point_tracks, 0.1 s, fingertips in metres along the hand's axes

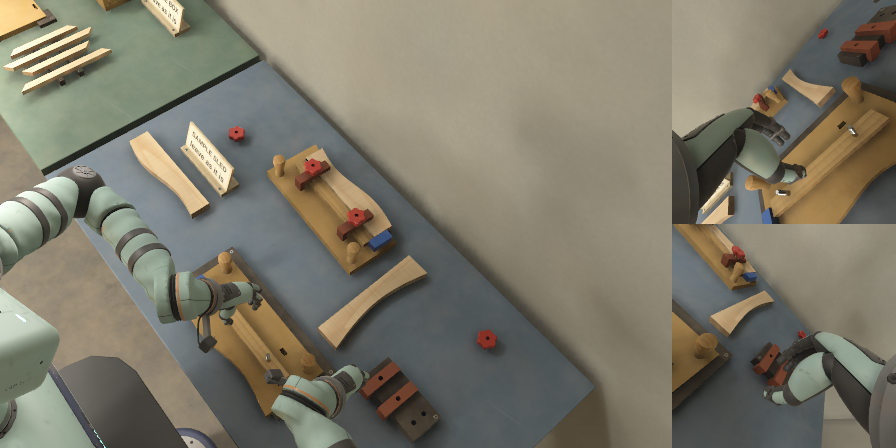R 11 291 1117, -5 51 86, 77 -53 36, 34, tips 13 16 105, 18 63 105, 3 63 105. L -175 165 1205, -3 52 86, -78 53 -35, 41, tips 12 -12 105, 17 -66 106, 4 -65 106. Base. Camera 2066, 5 -51 -86
0: (345.9, 369.1, 1.014)
1: (329.4, 401.2, 1.107)
2: (353.3, 381.6, 1.127)
3 thumb: (0.013, 0.016, 0.105)
4 index: (0.018, 0.063, 0.105)
5 middle: (0.003, 0.063, 0.105)
10: (234.5, 283.4, 1.102)
11: (227.4, 320.8, 1.194)
12: (254.3, 302.2, 1.215)
13 thumb: (0.012, -0.012, 0.105)
14 index: (0.017, -0.066, 0.106)
15 middle: (0.004, -0.065, 0.106)
base: (0.000, 0.000, 0.000)

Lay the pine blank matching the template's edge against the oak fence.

0: (345.9, 369.0, 1.014)
1: (329.4, 401.2, 1.107)
2: (353.4, 381.5, 1.126)
3 thumb: (0.013, 0.015, 0.105)
10: (234.5, 282.6, 1.099)
11: (227.4, 320.0, 1.191)
12: (254.1, 301.5, 1.212)
13 thumb: (0.012, -0.013, 0.105)
15 middle: (0.004, -0.066, 0.106)
